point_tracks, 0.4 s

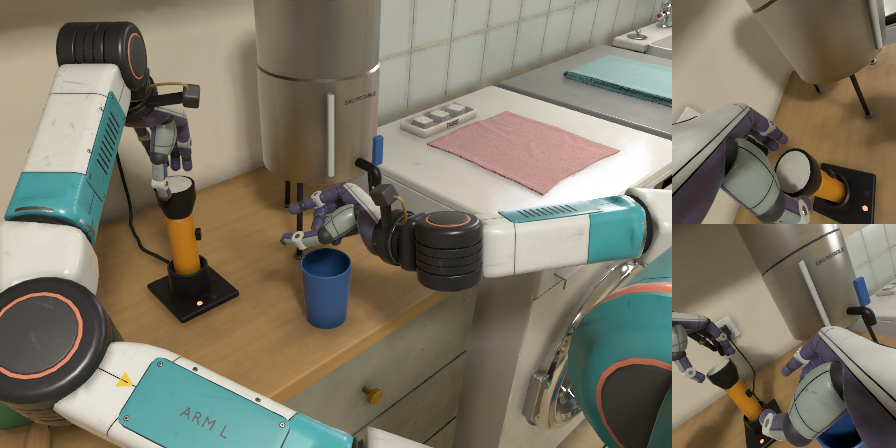R -53 -2 774, -93 24 29, 8 -62 78, 26, tips 15 17 122, 15 78 123, 7 37 87, -8 31 78, -18 32 70. L -221 -67 816, 0 85 53, -7 52 -85, 66, tips 15 -6 122, 21 -88 123, 4 -88 123, -12 -88 120, -27 -89 104. Camera 581, 0 -85 -53
0: (381.7, 198.2, 0.740)
1: (291.5, 232.5, 0.756)
2: (296.3, 210.7, 0.792)
3: (0.015, 0.017, 0.122)
4: (0.015, 0.078, 0.123)
5: (0.007, 0.037, 0.087)
6: (-0.008, 0.031, 0.078)
7: (-0.018, 0.032, 0.070)
10: (159.4, 89.1, 0.753)
11: (163.5, 189.1, 0.779)
12: (182.3, 160.3, 0.852)
13: (0.015, -0.006, 0.122)
14: (0.021, -0.088, 0.123)
15: (0.004, -0.088, 0.123)
16: (-0.012, -0.088, 0.120)
17: (-0.027, -0.089, 0.104)

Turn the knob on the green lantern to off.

0: (381.7, 198.2, 0.740)
1: (291.5, 232.6, 0.757)
2: (296.3, 210.8, 0.792)
5: (0.007, 0.036, 0.087)
6: (-0.009, 0.031, 0.078)
7: (-0.018, 0.032, 0.071)
10: (156.5, 72.2, 0.741)
11: (160.5, 174.3, 0.768)
12: (180.0, 146.4, 0.841)
13: (0.015, -0.007, 0.123)
16: (-0.012, -0.089, 0.120)
